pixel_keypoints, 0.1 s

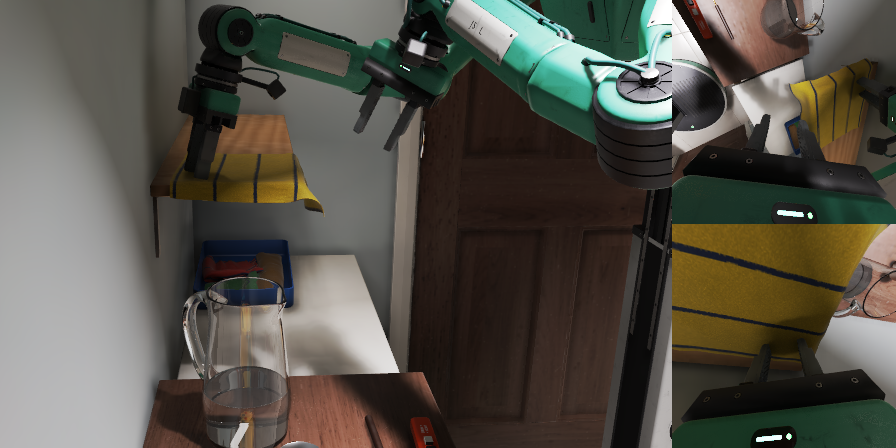R -210 -86 1115, -25 95 17, 46 27 -85, 40. L 58 -130 1052, -41 81 43, -83 -52 18, 40. Base. Camera 618, 2 -96 -30

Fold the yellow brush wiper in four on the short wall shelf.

R378301500355411500366424500 L577251500 B500500500
